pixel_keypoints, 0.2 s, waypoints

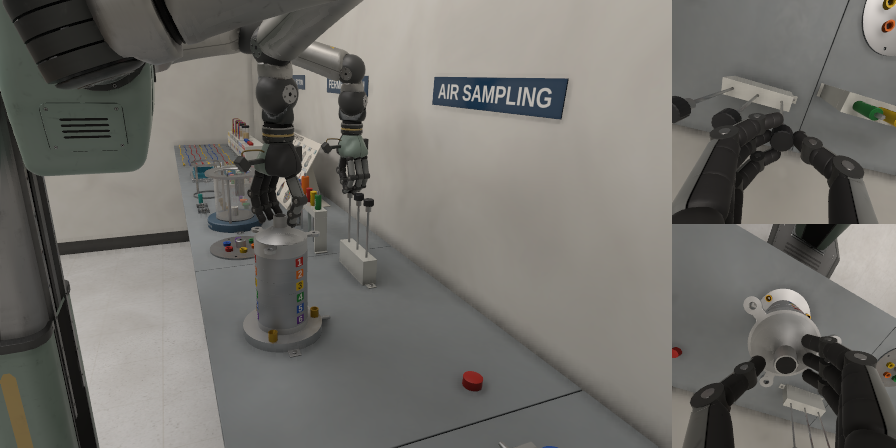R -111 -18 869, -2 94 35, -77 -24 59, 42, tips 0 -31 145, 23 28 147, 0 29 147, -23 28 146. L 39 -104 1225, -2 95 32, -53 -28 80, 22, tips 0 18 145, 23 -10 145, 0 -21 147, -23 -10 145. Base. Camera 527, 2 -95 -32

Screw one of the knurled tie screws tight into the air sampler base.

R443381488456478488434467489t500500500i500500500m500499500r500500500 L515361492511425487516428497t500495498i500499501m500512496r500498501 B500500500
